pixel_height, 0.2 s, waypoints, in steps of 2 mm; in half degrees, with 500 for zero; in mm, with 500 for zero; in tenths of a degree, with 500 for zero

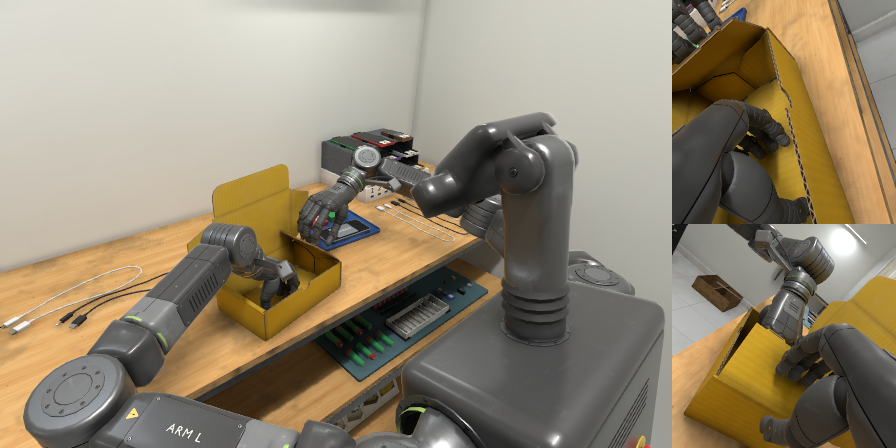R -21 465 793, -29 89 -35, -57 -45 -69, 44, tips 15 17 124, 21 74 125, 4 77 125, -13 78 122, -27 80 109. L -103 547 660, -1 100 0, -51 0 -86, 56, tips 15 -11 125, 21 -81 125, 4 -84 125, -13 -83 121, -27 -85 109. Base. Camera 1384, 1 47 88, 100 -3 0

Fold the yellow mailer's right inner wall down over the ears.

R315252447500500500499t500502500i500501500m500498500r500498500l500500500 L278311412495500501499t500500500i500502501m500497501r500500500l500499500 B500500500
